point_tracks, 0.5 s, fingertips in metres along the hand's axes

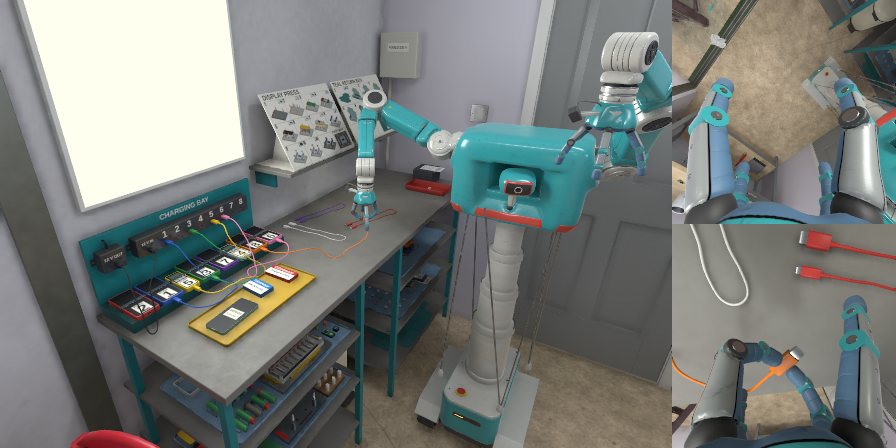R 113 -19 1601, 2 89 46, 100 -4 3, 11, tips 0 -12 111, 81 0 120, 0 13 111, -76 0 121. L 541 -122 841, 1 91 42, -84 -22 49, 126, tips 0 73 123, 73 0 123, 0 -73 123, -73 0 123. Base. Camera 741, -2 -91 -42
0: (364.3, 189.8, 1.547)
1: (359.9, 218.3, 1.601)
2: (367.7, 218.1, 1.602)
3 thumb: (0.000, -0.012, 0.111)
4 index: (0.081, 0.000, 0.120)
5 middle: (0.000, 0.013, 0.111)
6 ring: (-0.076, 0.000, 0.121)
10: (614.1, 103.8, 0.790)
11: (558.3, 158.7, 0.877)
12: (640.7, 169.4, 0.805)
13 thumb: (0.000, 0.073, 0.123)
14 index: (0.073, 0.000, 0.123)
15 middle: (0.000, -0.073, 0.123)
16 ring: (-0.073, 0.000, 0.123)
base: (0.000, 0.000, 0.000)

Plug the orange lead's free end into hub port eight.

0: (358.9, 179.8, 1.546)
1: (355.3, 208.9, 1.597)
2: (359.0, 207.6, 1.608)
3 thumb: (0.000, -0.005, 0.106)
5 middle: (0.000, 0.002, 0.104)
6 ring: (-0.077, 0.000, 0.121)
10: (614.1, 103.7, 0.791)
11: (558.3, 158.6, 0.877)
12: (640.7, 169.3, 0.805)
